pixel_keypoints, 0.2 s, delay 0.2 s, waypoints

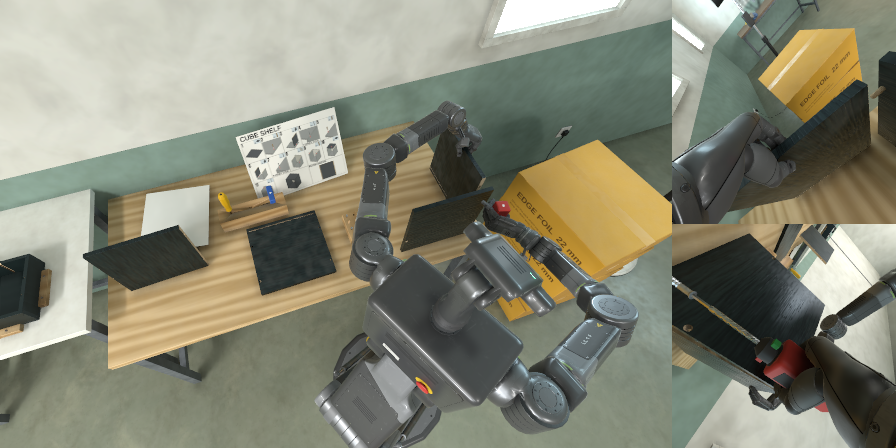R 536 -65 1222, -10 -85 51, -99 10 -3, 0, tips 16 34 121, 21 53 123, 5 39 114, -12 48 120, -27 91 108. L 475 -263 1311, -1 49 87, -98 16 -10, 8, tips 15 -31 124, 20 -55 125, 4 -53 125, -13 -52 121, -27 -52 108. Base. Camera 2033, -2 -51 -86

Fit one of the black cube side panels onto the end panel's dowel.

R662511506653465505648466505t499528488i498481492m500497499r501497499l500501500 L638363500624397500628396499t499456476i499525486m501517490r501506497l500500500 B500500500
